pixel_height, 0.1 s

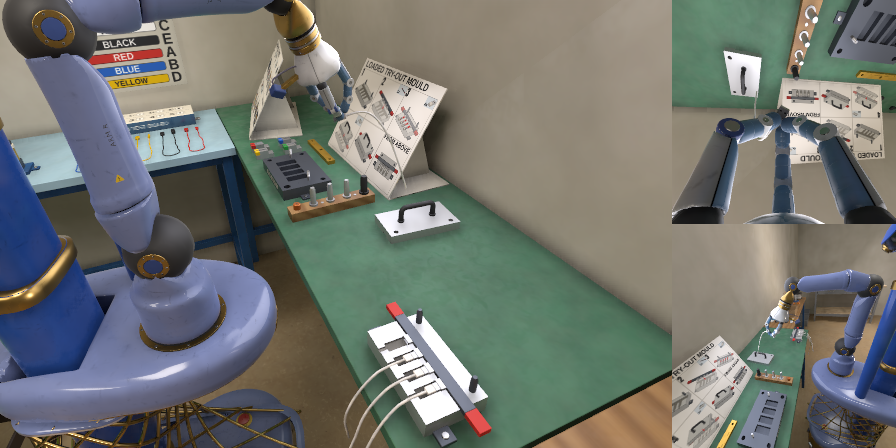R -6 260 816, 34 89 30, -6 -29 95, 2, tips 0 -12 145, 2 3 144, -10 4 145. Base. Camera 532, -2 55 83, 100 4 0

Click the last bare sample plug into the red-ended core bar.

R341112278508531509499t500513493i485489488m518492488
